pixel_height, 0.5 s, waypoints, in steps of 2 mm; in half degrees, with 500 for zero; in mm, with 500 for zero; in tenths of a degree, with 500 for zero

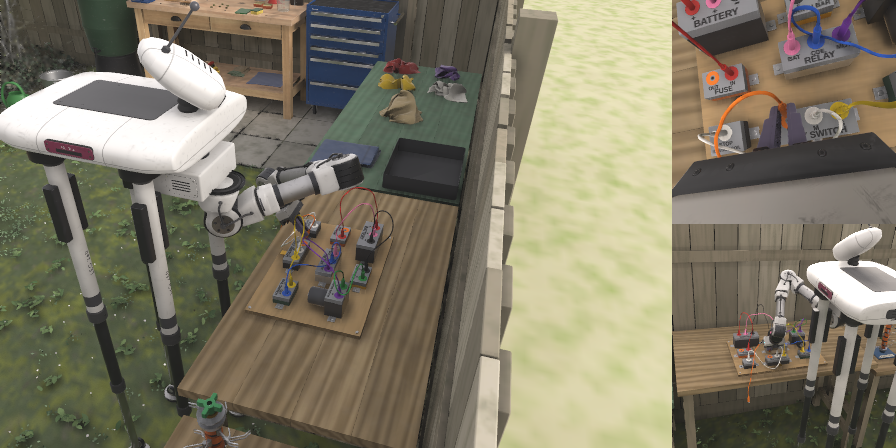R -67 1079 1503, 56 81 -16, -27 0 -96, 10. Base. Camera 1984, 2 57 82, 100 -4 0

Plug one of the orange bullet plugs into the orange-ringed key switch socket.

R304231452500500500490 B500500500
